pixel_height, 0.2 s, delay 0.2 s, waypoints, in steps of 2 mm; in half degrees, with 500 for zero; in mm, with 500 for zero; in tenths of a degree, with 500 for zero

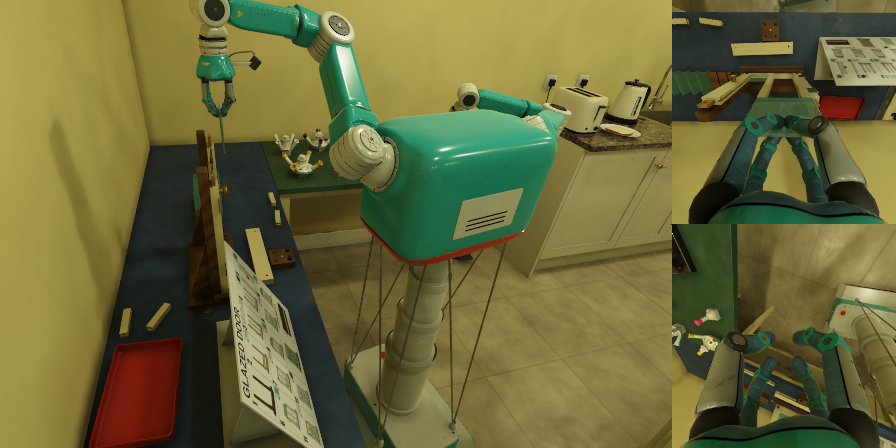R 418 545 1404, -26 95 19, -23 13 -97, 30, tips 0 -22 123, 22 0 123, 0 22 123, -21 0 123. L -250 307 922, 2 100 0, 88 -2 -48, 5, tips 0 9 123, 8 0 123, 0 -10 123, -10 0 123. Base. Camera 1585, 4 55 84, 100 -7 0

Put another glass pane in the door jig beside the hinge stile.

R436146520500500500501t500500500i499500500m500500500r499500501 L210119629501500502495t500495498i491499495m499510495r507499496
